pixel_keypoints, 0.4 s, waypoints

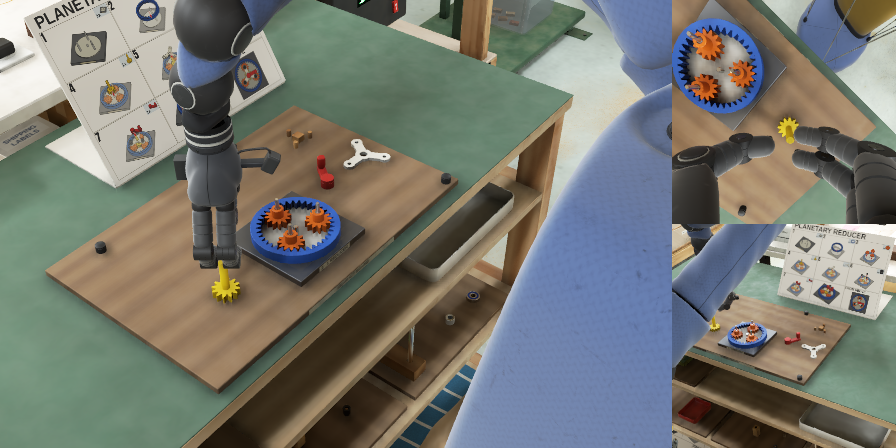R -152 31 1251, 3 76 65, -3 65 -76, 20, tips 0 -22 159, 15 20 160, -15 21 160. Camera 927, -2 -76 -65

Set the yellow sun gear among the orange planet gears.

R372444497383534496380560499t500500500i500500500m500500500
